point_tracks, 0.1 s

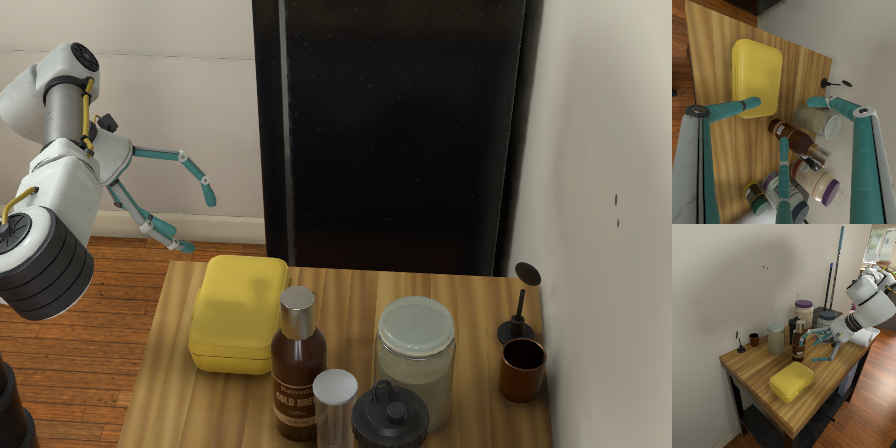R -217 2 1615, 64 56 52, 69 -14 -71, 79, tips 0 -46 199, 39 23 199, -39 23 199. Base. Camera 1288, 0 -76 -64
0: (127.5, 176.8, 1.553)
1: (168.2, 228.8, 1.650)
2: (208.4, 219.8, 1.580)
3: (0.000, -0.046, 0.199)
4: (0.039, 0.023, 0.199)
5: (-0.039, 0.023, 0.199)
base: (0.000, 0.000, 0.000)

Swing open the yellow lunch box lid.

0: (130.0, 195.2, 1.604)
1: (163.7, 253.1, 1.694)
2: (208.9, 235.6, 1.634)
3: (0.000, -0.047, 0.199)
4: (0.041, 0.024, 0.199)
5: (-0.041, 0.023, 0.199)
